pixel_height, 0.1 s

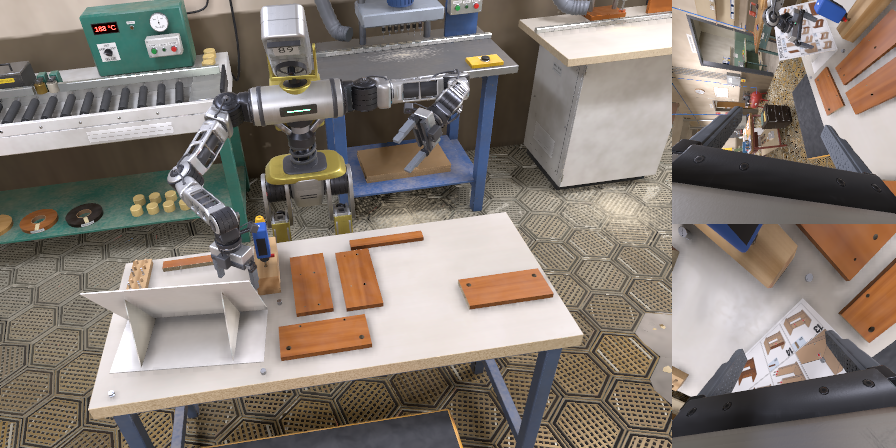R -348 1054 1120, 0 100 0, 87 0 -49, 110. L 132 774 1281, -66 37 -66, 28 93 24, 110. Base. Camera 1194, -4 62 79, 100 7 0

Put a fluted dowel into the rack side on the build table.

R237278141500500500500 L403153419500500500500 B508500474
